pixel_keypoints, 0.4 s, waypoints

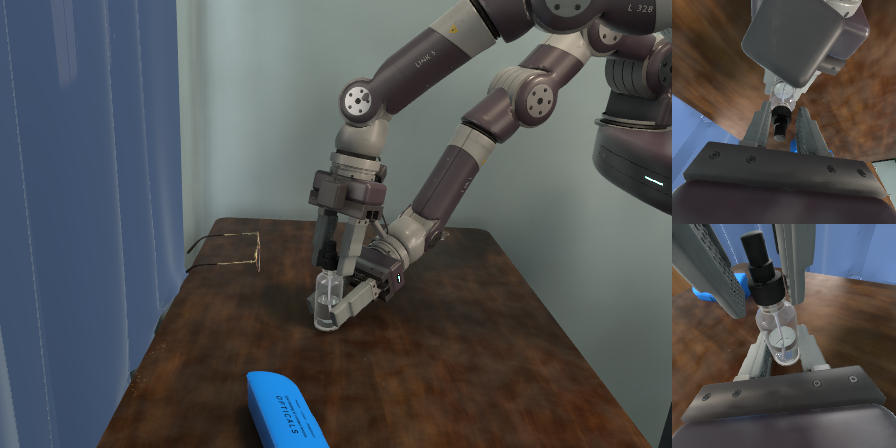R -13 123 850, -67 52 -53, -71 -27 65, 38. L -4 54 825, -21 97 15, 77 25 -59, 36. Camera 432, 5 -94 -34

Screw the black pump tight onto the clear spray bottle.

R542557500503635502478616499 L515432499512565498483547500
